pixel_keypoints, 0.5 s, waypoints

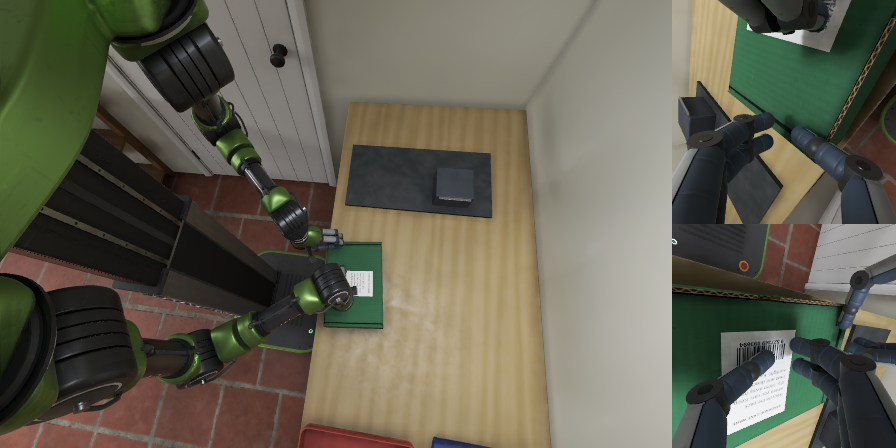R 17 162 986, 5 -19 98, -23 -96 -17, 15, tips 0 -17 146, 12 14 147, -12 15 147. L -1 64 1027, 73 21 65, -67 42 61, 16, tips 0 16 145, 12 -17 147, -12 -17 147. Base. Camera 1881, -9 -35 -93

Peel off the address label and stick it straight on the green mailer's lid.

R498602507502589507498569505t500494502i500500500m500500500 L469519506493535512505525498t500523504i500500500m500500500 B499500500
